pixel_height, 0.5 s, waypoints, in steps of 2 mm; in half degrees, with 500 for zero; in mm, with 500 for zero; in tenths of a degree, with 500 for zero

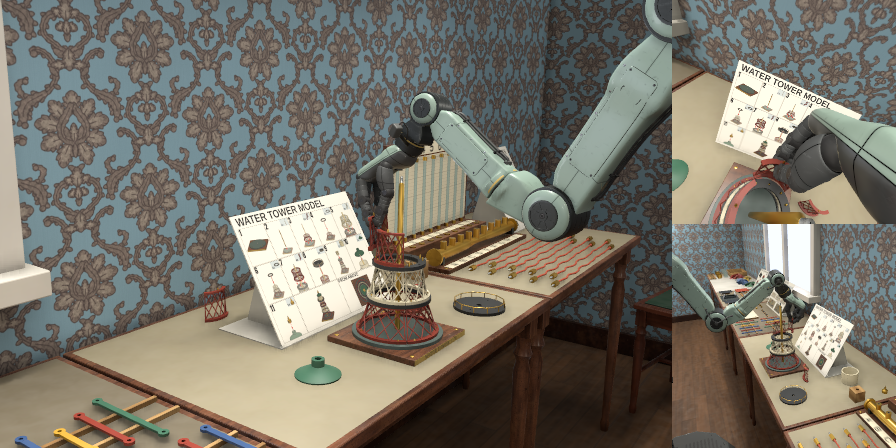R 87 327 1509, -4 97 -25, -72 14 68, 0, tips 20 47 148, 30 61 150, 8 63 149, -14 52 67. Base. Camera 1348, 0 22 98, 100 -1 0

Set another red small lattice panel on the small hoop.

R376219510500501501500t503515495i498490496m500494497r500500500 B500500500
